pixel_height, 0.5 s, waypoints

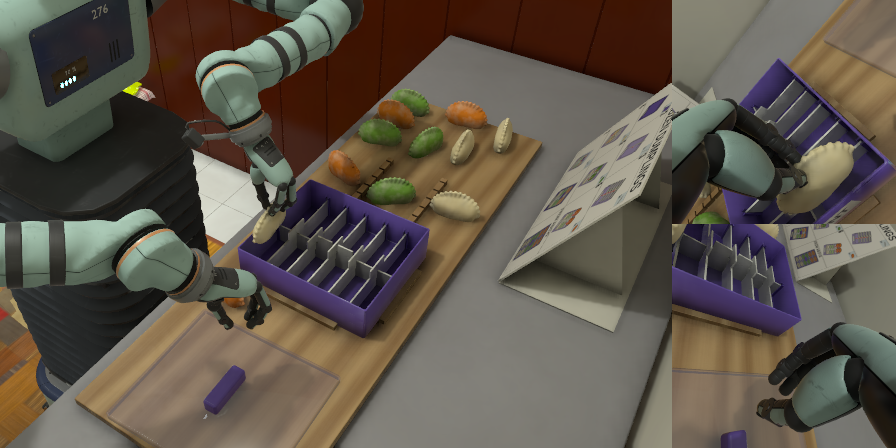R -123 715 576, 0 100 0, 94 0 33, 15, tips 13 26 105, 18 53 106, 3 53 105. L -94 700 788, -11 99 8, -84 -13 53, 1, tips 13 -32 105, 18 -46 106, 3 -45 105. Base. Camera 842, 1 68 73, 100 -1 0

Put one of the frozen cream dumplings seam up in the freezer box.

R238318127500500500501t500500500i500500500m500500500 L266206141500500501499t501496498i500502499m500501499 B500500500
